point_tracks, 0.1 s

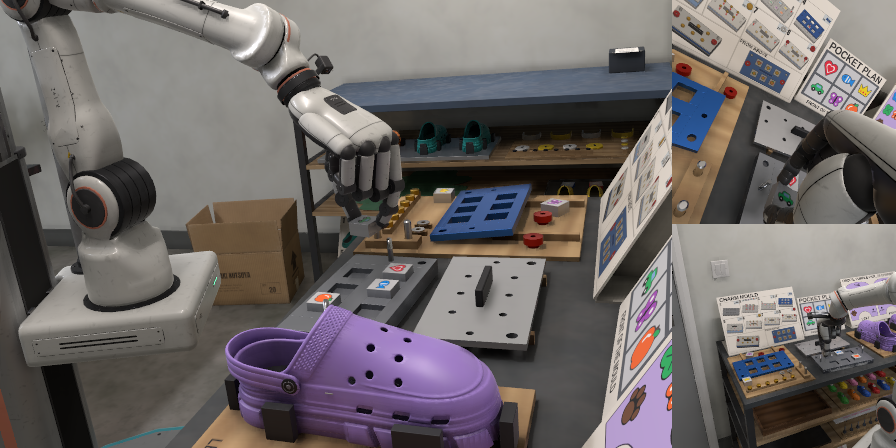R 47 -16 1065, 11 94 33, 80 11 -59, 14, tips 22 42 176, 22 91 178, 10 64 89, -14 61 79, -31 59 72. Base. Camera 1224, -11 -94 -31
0: (358.3, 132.3, 1.025)
1: (357.3, 211.1, 1.075)
2: (376.5, 213.5, 1.055)
3: (0.022, 0.042, 0.176)
4: (0.022, 0.091, 0.178)
5: (0.010, 0.064, 0.089)
6: (-0.014, 0.061, 0.079)
7: (-0.031, 0.059, 0.072)
base: (0.000, 0.000, 0.000)

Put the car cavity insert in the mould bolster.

0: (351.1, 135.8, 1.010)
1: (354.0, 216.5, 1.054)
2: (366.6, 217.3, 1.044)
3: (0.024, 0.065, 0.169)
4: (0.025, 0.069, 0.171)
6: (-0.015, 0.061, 0.079)
7: (-0.030, 0.059, 0.073)
